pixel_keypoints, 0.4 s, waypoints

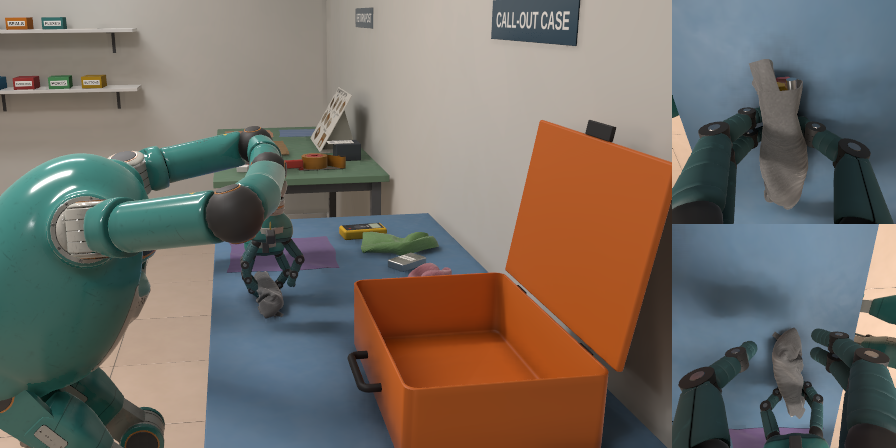R -132 118 1541, 1 96 27, -99 5 -13, 60, tips 0 -39 146, 12 38 147, -12 38 147. L -158 150 1694, 2 96 27, 99 -6 14, 21, tips 0 19 145, 12 -19 146, -12 -18 146. Base. Camera 1419, -1 -96 -27

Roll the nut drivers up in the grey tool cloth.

R434500500457581500416585500t500500500i500500500m500501500 L428522500436597499424598501t500496499i500504499m500503499
